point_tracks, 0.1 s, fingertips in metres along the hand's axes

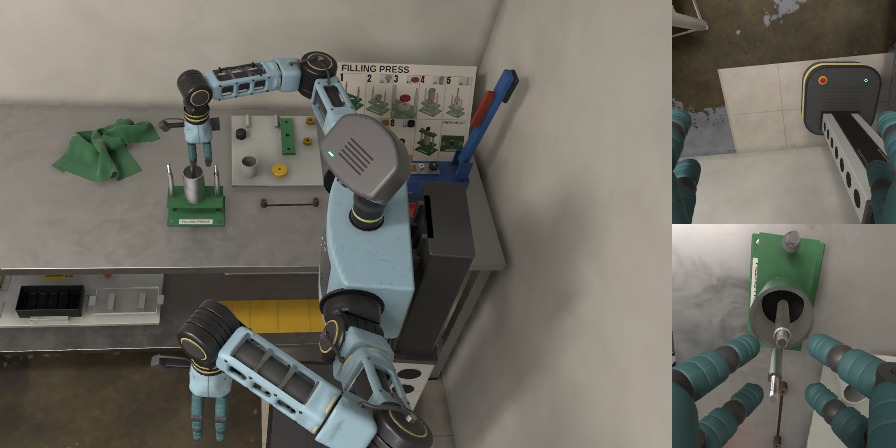R -348 -173 1684, -11 62 77, -21 -78 59, 28, tips 19 -22 131, 19 22 131, -19 22 131, -19 -22 131. L -204 289 1107, -10 62 78, 2 -78 63, 112, tips 19 66 131, 19 -66 131, -19 -66 131, -19 66 131. Base. Camera 1450, 10 -62 -78
0: (196.3, 120.4, 1.591)
1: (199.8, 162.1, 1.669)
2: (198.1, 148.6, 1.698)
3 thumb: (0.019, -0.022, 0.131)
4 index: (0.019, 0.022, 0.131)
5 middle: (-0.019, 0.022, 0.131)
6 ring: (-0.019, -0.022, 0.131)
10: (210.5, 362.5, 1.014)
11: (218.8, 359.4, 1.148)
12: (208.3, 433.4, 1.066)
13 thumb: (0.019, 0.066, 0.131)
14 index: (0.019, -0.066, 0.131)
15 middle: (-0.019, -0.066, 0.131)
16 ring: (-0.019, 0.066, 0.131)
base: (0.000, 0.000, 0.000)

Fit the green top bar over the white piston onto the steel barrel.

0: (201.8, 105.4, 1.577)
1: (206.7, 150.9, 1.650)
2: (201.8, 132.2, 1.689)
3 thumb: (0.019, -0.032, 0.131)
4 index: (0.019, 0.033, 0.131)
5 middle: (-0.019, 0.033, 0.131)
6 ring: (-0.019, -0.033, 0.131)
10: (210.6, 362.6, 1.014)
11: (218.8, 359.5, 1.148)
12: (208.3, 433.5, 1.066)
